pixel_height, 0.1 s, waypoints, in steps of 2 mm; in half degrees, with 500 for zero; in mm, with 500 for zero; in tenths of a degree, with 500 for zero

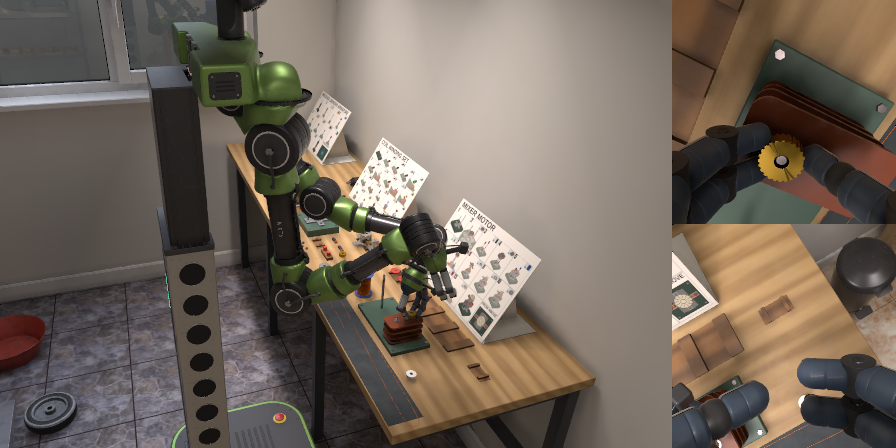R 302 789 1157, 42 91 2, -8 6 -99, 16, tips 0 -17 129, 12 16 131, -12 16 131. L 246 982 1320, 2 100 0, -74 1 -67, 18, tips 0 19 144, 12 -17 146, -12 -17 146. Base. Camera 1074, 1 47 88, 100 -3 0

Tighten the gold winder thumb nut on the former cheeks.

R448290142499500500499t500501500i500500500m500500500 L410312046500514501486t500499499i500501499m500501499 B500500500
